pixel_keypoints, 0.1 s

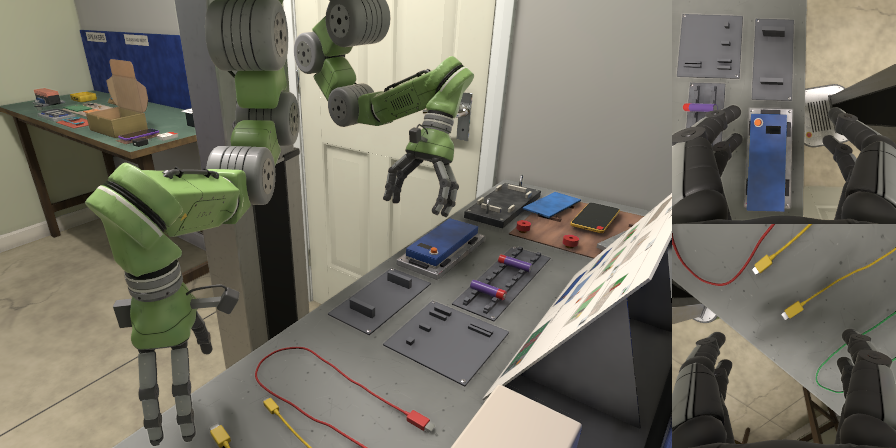R -197 208 627, 7 90 43, 10 43 -90, 126, tips 18 -74 147, 18 74 147, -18 74 147, -18 -74 147. L 163 -44 994, -26 96 8, -76 -25 60, 97, tips 19 57 146, 18 -56 146, -18 -59 146, -18 57 146. Base. Camera 537, -3 -90 -44

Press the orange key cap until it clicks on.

R327624500357684500336806500 L591366506551441508602461505t500501500i500499500m500500500r500501500 B500500500
